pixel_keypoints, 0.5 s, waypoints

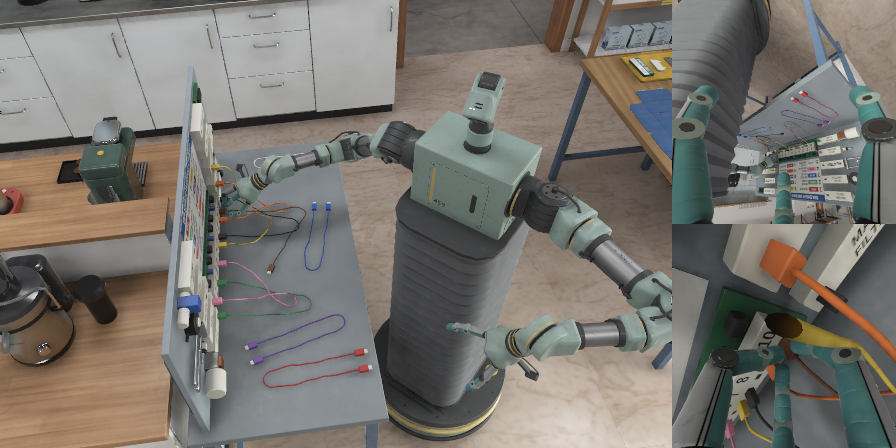R -382 -60 1935, -76 52 39, 63 45 63, 16, tips 0 -8 140, 18 6 145, -19 9 144. L 332 307 1329, -37 32 87, -21 88 -42, 142, tips 0 82 147, 71 -41 147, -71 -41 147. Base. Camera 1491, -4 -67 -74

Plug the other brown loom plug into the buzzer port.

R455416478425440477435451480t500491506i497502502m503500502 L670680500634740500641641500 B500500500
